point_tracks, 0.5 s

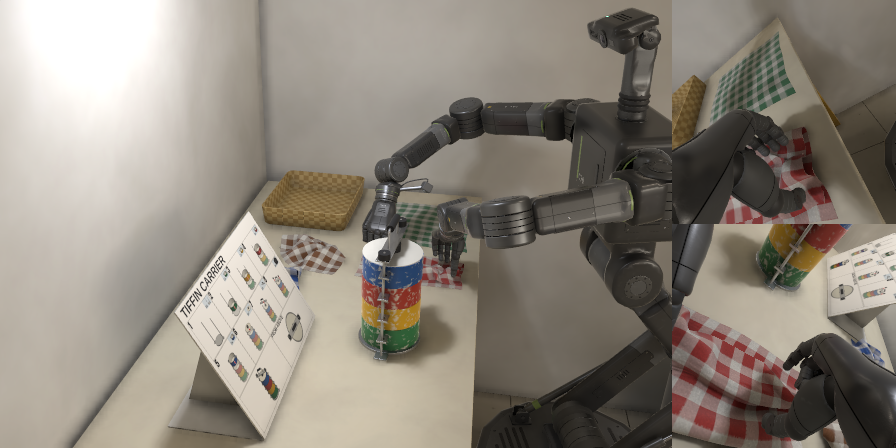R 127 79 1904, 0 90 44, -33 41 -85, 39, tips 15 10 124, 15 84 125, 7 43 74, -10 41 65, -21 39 59. L 302 106 1868, 0 89 45, -7 45 -89, 56, tips 15 -11 124, 21 -82 125, 4 -82 125, -12 -83 122, -28 -85 109. Base. Camera 954, 0 -90 -44
0: (384.6, 211.7, 1.851)
1: (386.3, 248.0, 1.929)
2: (380.2, 258.0, 1.879)
3: (0.015, 0.010, 0.124)
4: (0.015, 0.084, 0.125)
5: (0.007, 0.043, 0.074)
6: (-0.010, 0.041, 0.065)
7: (-0.021, 0.039, 0.059)
10: (454.7, 222.5, 1.815)
11: (452.6, 271.4, 1.834)
12: (450.4, 256.8, 1.902)
13: (0.015, -0.011, 0.124)
14: (0.021, -0.082, 0.125)
15: (0.004, -0.082, 0.125)
16: (-0.012, -0.083, 0.122)
17: (-0.028, -0.085, 0.109)
base: (0.000, 0.000, 0.000)

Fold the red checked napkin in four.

0: (389.1, 217.1, 1.858)
1: (390.4, 253.1, 1.935)
2: (385.1, 263.3, 1.884)
5: (0.007, 0.044, 0.073)
10: (453.9, 228.1, 1.822)
11: (451.5, 276.7, 1.841)
12: (450.1, 262.1, 1.909)
13: (0.015, -0.012, 0.124)
